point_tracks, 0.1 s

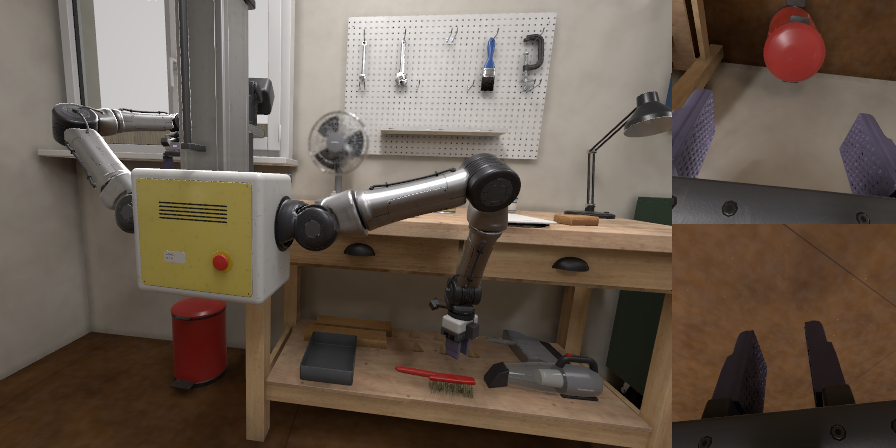R 340 354 843, -4 99 15, 81 -5 59, 32. L -602 -211 1166, -4 99 15, -98 -7 18, 94. Base. Camera 998, 4 -99 -15
0: (460.3, 308.6, 0.825)
1: (450.6, 351.9, 0.827)
2: (461.1, 346.3, 0.858)
10: (178.9, 136.8, 1.148)
11: (167.2, 168.2, 1.177)
12: (193.2, 169.1, 1.156)
base: (0.000, 0.000, 0.000)

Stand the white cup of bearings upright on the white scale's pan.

0: (473.6, 298.1, 0.799)
1: (464.5, 343.3, 0.799)
2: (472.8, 337.0, 0.834)
10: (178.9, 136.8, 1.148)
11: (167.2, 168.2, 1.177)
12: (193.2, 169.2, 1.156)
